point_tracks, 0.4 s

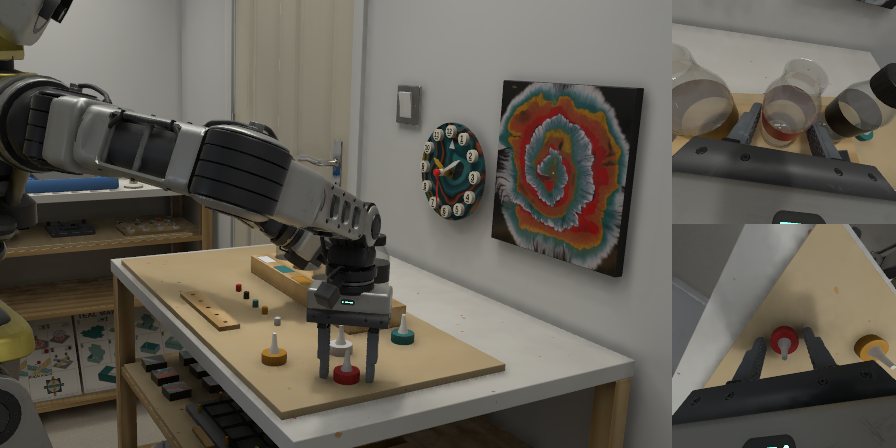R 15 203 1058, -4 98 21, -99 -7 14, 53. L 24 83 1353, 77 54 36, 29 21 -93, 61. Base. Camera 448, 3 -98 -21
0: (349.6, 286.4, 1.033)
1: (372.2, 371.8, 1.053)
2: (320.4, 366.9, 1.063)
10: (295.6, 233.7, 1.310)
11: (355.8, 275.8, 1.315)
12: (341.9, 263.8, 1.390)
base: (0.000, 0.000, 0.000)

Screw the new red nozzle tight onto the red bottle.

0: (349.5, 286.5, 1.033)
1: (362.1, 370.9, 1.055)
2: (330.3, 367.9, 1.061)
10: (295.8, 233.9, 1.310)
11: (356.0, 276.0, 1.315)
12: (342.1, 264.0, 1.390)
